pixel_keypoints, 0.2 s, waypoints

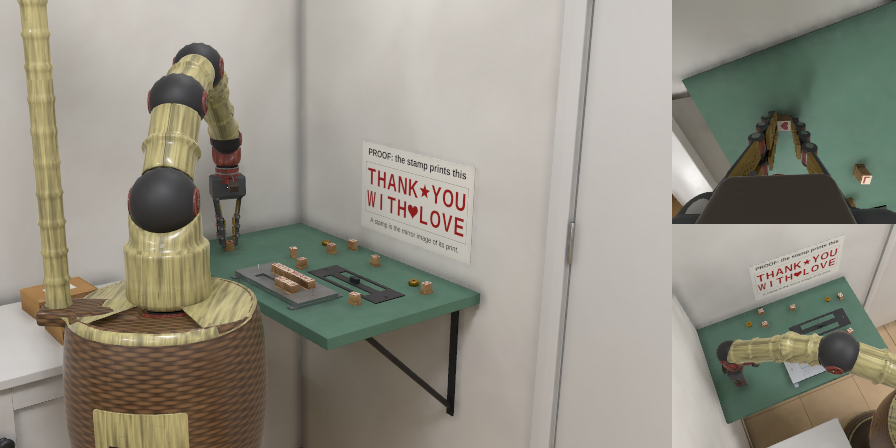R -295 40 2341, -1 96 27, 93 -9 35, 21. Camera 723, 1 -96 -28

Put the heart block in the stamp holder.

R392450499387514500398513498
